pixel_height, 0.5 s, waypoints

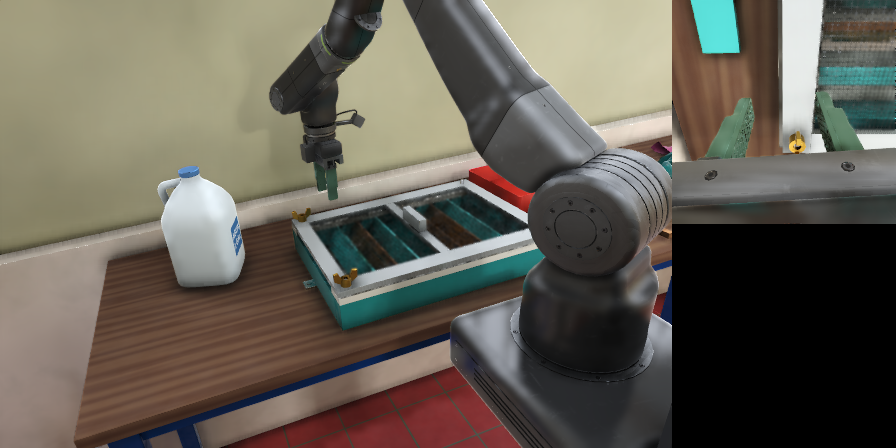R -57 403 972, 1 100 0, 41 0 -91, 52. Base. Camera 533, -4 45 89, 100 9 0

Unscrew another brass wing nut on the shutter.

R299198130500515500500 B500500500
